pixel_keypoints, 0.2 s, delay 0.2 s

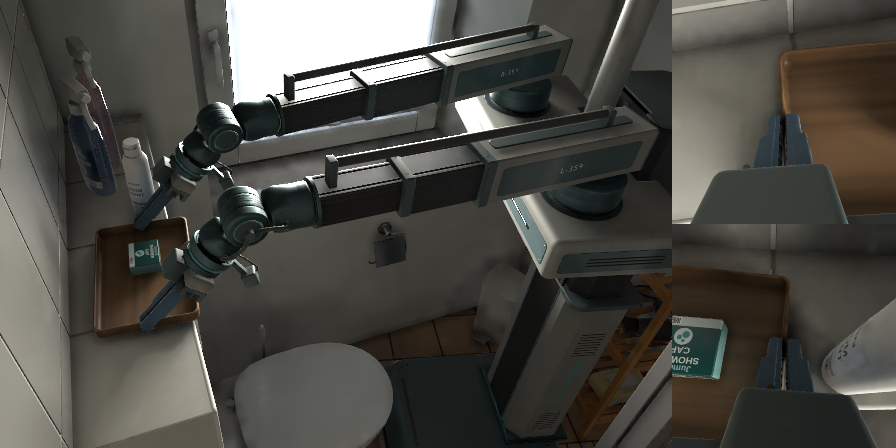R -357 -6 1044, -67 66 34, -29 -65 70, 3. L -289 148 878, -67 66 34, -29 -65 71, 3. Camera 1126, 4 -74 -67

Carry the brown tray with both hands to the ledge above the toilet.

R344427501307506493306482508 L358569501313625510314659491
